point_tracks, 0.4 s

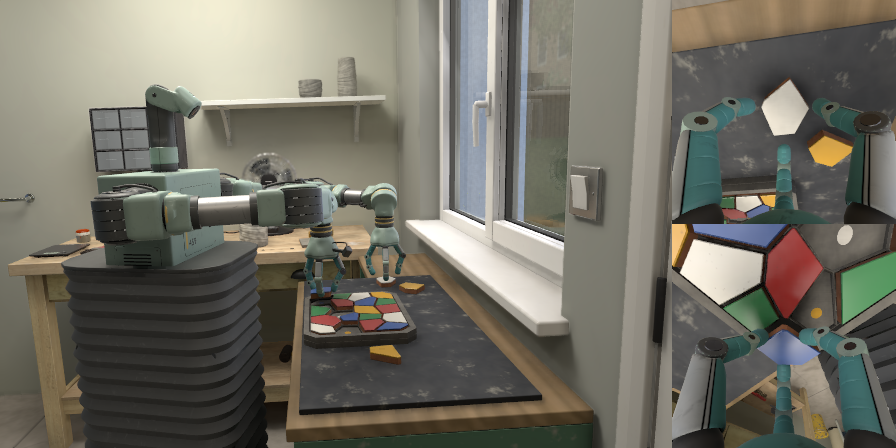R -35 178 1337, 3 99 17, -94 9 -33, 43, tips 0 -29 146, 25 14 146, -27 15 146. L 157 154 1542, 4 99 16, 90 -10 43, 73, tips 0 45 146, 39 -22 146, -39 -22 147. Base. Camera 456, -4 -99 -16
0: (320.7, 245.1, 1.317)
1: (333.1, 286.2, 1.347)
2: (311.4, 289.1, 1.326)
3: (0.000, -0.029, 0.146)
4: (0.025, 0.014, 0.146)
5: (-0.027, 0.015, 0.146)
10: (383.7, 234.4, 1.523)
11: (396.8, 269.3, 1.562)
12: (371.8, 273.6, 1.522)
13: (0.000, 0.045, 0.146)
14: (0.039, -0.022, 0.146)
15: (-0.039, -0.022, 0.147)
base: (0.000, 0.000, 0.000)

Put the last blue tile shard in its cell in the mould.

0: (320.9, 246.1, 1.318)
1: (330.6, 287.6, 1.345)
2: (314.2, 289.8, 1.328)
3: (0.000, -0.019, 0.143)
4: (0.012, 0.009, 0.141)
5: (-0.012, 0.007, 0.140)
10: (383.8, 236.2, 1.523)
11: (397.0, 271.1, 1.562)
12: (371.9, 275.4, 1.522)
14: (0.039, -0.023, 0.146)
15: (-0.038, -0.022, 0.147)
